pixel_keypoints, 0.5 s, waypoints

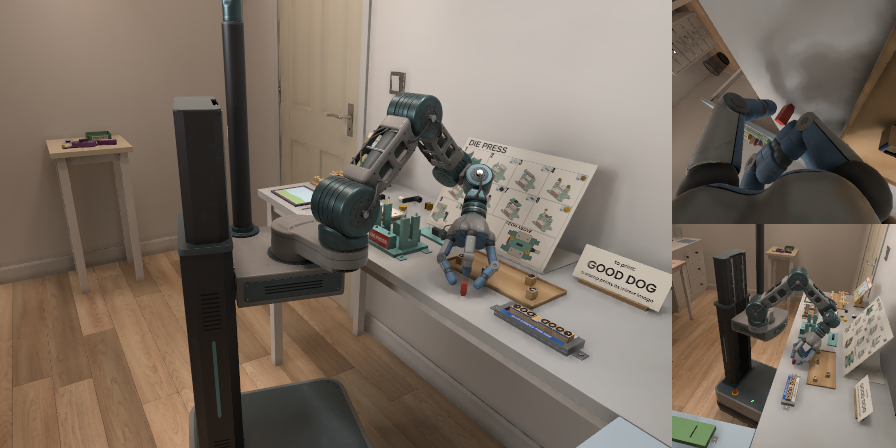R 296 128 1072, -22 90 -38, 96 13 -26, 34, tips 0 -27 157, -23 0 94, 0 27 158, 17 0 122. Base. Camera 528, 2 -93 -36

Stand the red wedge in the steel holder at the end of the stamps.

R622506479617583488638582506t500500500i499500505m500501500r508500484 B500500500
